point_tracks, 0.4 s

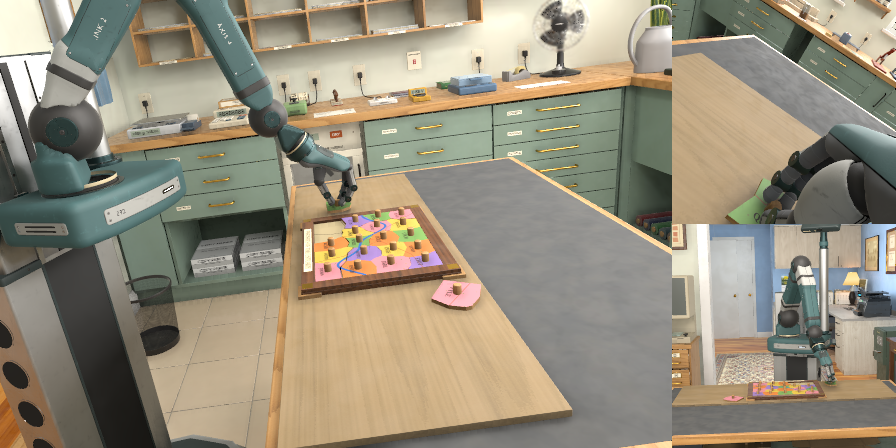R 1 -54 1139, 10 85 52, 99 -14 3, 5, tips 15 36 124, 24 56 125, 7 57 125. Camera 377, -12 -93 -34
0: (329.2, 147.0, 1.076)
1: (329.7, 198.8, 1.138)
2: (341.0, 197.2, 1.139)
3: (0.015, 0.036, 0.124)
4: (0.024, 0.056, 0.125)
5: (0.007, 0.057, 0.125)

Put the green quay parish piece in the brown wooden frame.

0: (320.9, 133.1, 1.014)
1: (323.4, 190.7, 1.067)
2: (333.1, 189.4, 1.067)
3: (0.016, 0.040, 0.123)
4: (0.023, 0.054, 0.125)
5: (0.007, 0.055, 0.125)
